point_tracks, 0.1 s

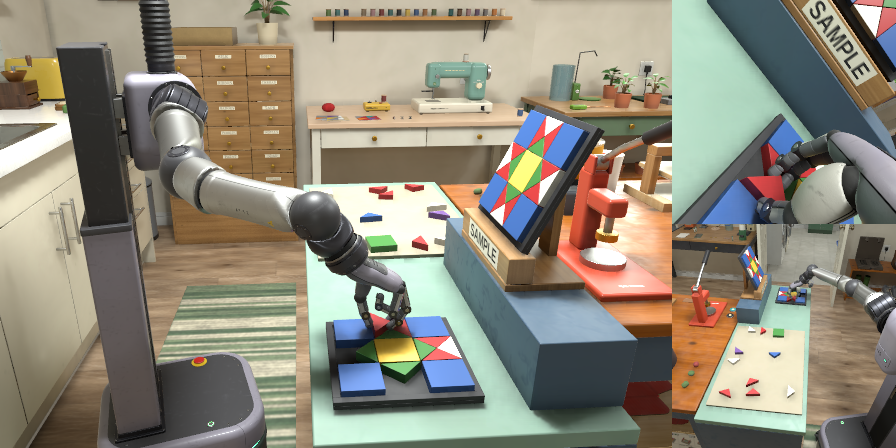R 67 147 822, 0 93 36, 100 -3 7, 18, tips 13 23 104, 20 54 105, 5 54 105, -8 35 47. Base. Camera 1269, 0 -93 -36
0: (381.7, 247.2, 0.779)
1: (366.9, 320.1, 0.821)
2: (391.5, 319.1, 0.824)
3: (0.013, 0.023, 0.104)
4: (0.020, 0.054, 0.105)
5: (0.005, 0.054, 0.105)
6: (-0.008, 0.035, 0.047)
base: (0.000, 0.000, 0.000)

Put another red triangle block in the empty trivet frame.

0: (381.5, 247.0, 0.779)
1: (366.9, 319.9, 0.821)
2: (391.1, 319.0, 0.823)
3: (0.012, 0.022, 0.104)
